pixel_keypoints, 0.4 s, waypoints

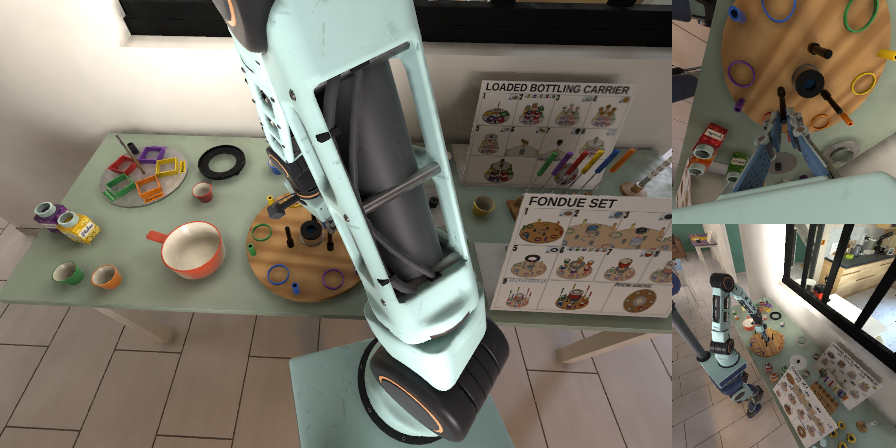R -16 0 742, 17 40 90, -71 -58 40, 11. Base. Camera 751, 0 -56 -83

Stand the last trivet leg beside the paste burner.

R481468513495506514490498508
